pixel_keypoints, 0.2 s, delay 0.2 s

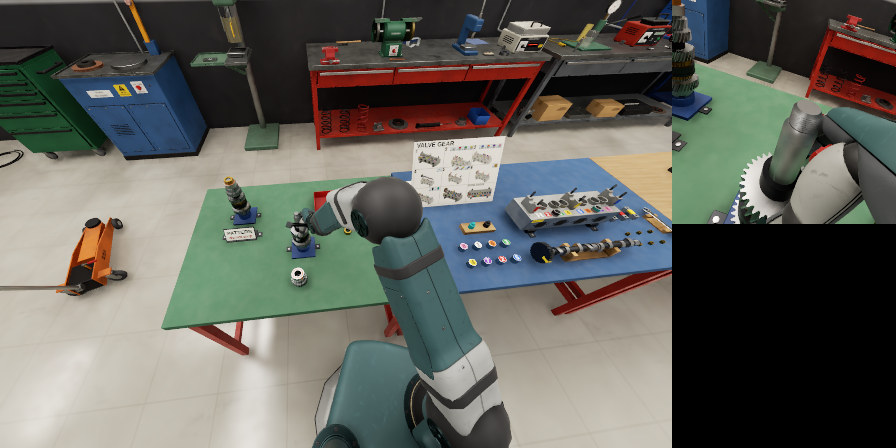R -140 17 880, -44 55 71, 2 -79 62, 71, tips 14 2 124, 21 88 125, 4 87 125. Base. Camera 842, 0 -62 -79

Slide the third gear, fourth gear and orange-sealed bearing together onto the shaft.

R475477495462521491465489500t501499500i500505500m500505500 B500500500
